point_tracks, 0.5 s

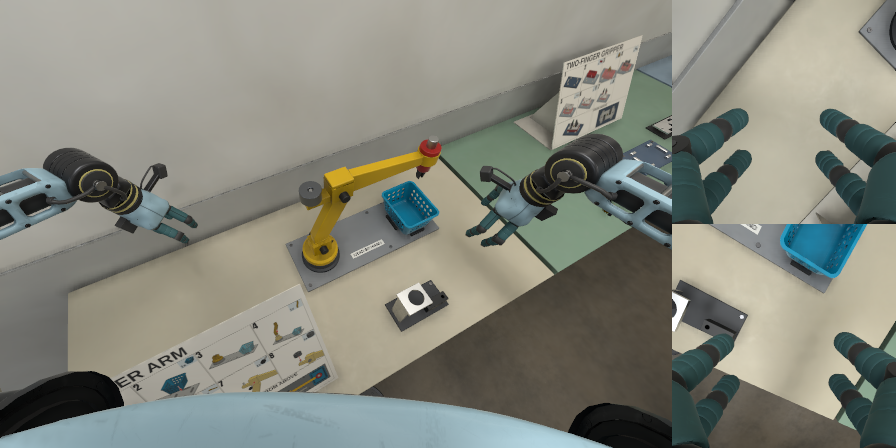R 322 -6 607, -12 36 93, 55 -75 36, 73, tips 18 -45 131, 19 45 131, -19 45 131, -19 -45 131. L -358 7 632, 11 36 92, 93 30 -23, 52, tips 19 34 130, 19 -34 131, -19 -34 131, -19 34 131. Base. Head 3 57. Camera 764, 0 -54 -84
0: (527.7, 194.8, 0.496)
1: (477.6, 236.8, 0.590)
2: (493.2, 204.3, 0.624)
3: (0.018, -0.045, 0.131)
4: (0.019, 0.045, 0.131)
5: (-0.019, 0.045, 0.131)
6: (-0.019, -0.045, 0.131)
10: (133.0, 202.8, 0.521)
11: (187.5, 230.9, 0.623)
12: (162.0, 221.2, 0.640)
13: (0.019, 0.034, 0.130)
14: (0.019, -0.034, 0.131)
15: (-0.019, -0.034, 0.131)
16: (-0.019, 0.034, 0.131)
base: (0.000, 0.000, 0.000)
head: (0.053, 0.994)

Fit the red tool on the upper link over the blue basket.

0: (527.4, 196.8, 0.497)
1: (477.9, 239.2, 0.590)
2: (493.1, 206.6, 0.625)
6: (-0.019, -0.045, 0.130)
10: (132.3, 203.0, 0.522)
11: (186.2, 231.0, 0.625)
12: (160.5, 221.2, 0.641)
16: (-0.019, 0.035, 0.131)
